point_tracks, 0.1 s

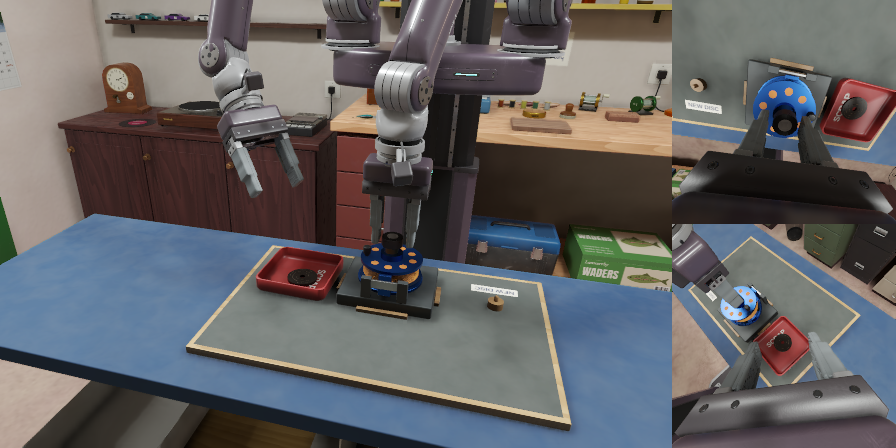R -96 -66 762, 40 91 -12, -78 26 -56, 66. L 89 18 745, -1 90 43, -97 -12 23, 42. Base. Camera 441, 1 -91 -42
0: (246.1, 114.6, 0.777)
1: (296.7, 175.8, 0.786)
2: (250.5, 187.4, 0.738)
10: (397.6, 160.1, 0.694)
11: (372.8, 232.0, 0.752)
12: (412.6, 237.0, 0.738)
base: (0.000, 0.000, 0.000)

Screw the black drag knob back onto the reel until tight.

0: (246.2, 114.6, 0.777)
1: (296.8, 175.8, 0.786)
2: (250.6, 187.4, 0.738)
10: (397.8, 160.1, 0.694)
11: (373.3, 236.0, 0.739)
12: (411.8, 233.0, 0.750)
